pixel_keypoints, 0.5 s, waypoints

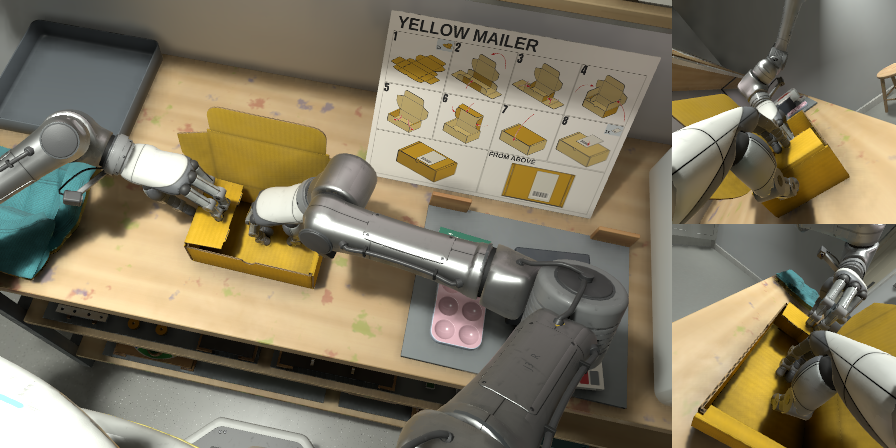R -99 24 1043, -2 43 90, -97 -22 9, 26, tips 15 30 134, 26 72 135, 7 72 135, -11 43 71. L -222 -22 1003, 42 48 77, -88 1 47, 47, tips 13 -19 134, 26 -82 135, 7 -82 135, -11 -43 72. Base. Camera 969, 2 -44 -90

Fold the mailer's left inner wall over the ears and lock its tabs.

R439480510457531509430521509t500500500i500503501m500499500r500500500 L345429500359482502383487524t501486498i499508499m500508499r500500496 B500500501
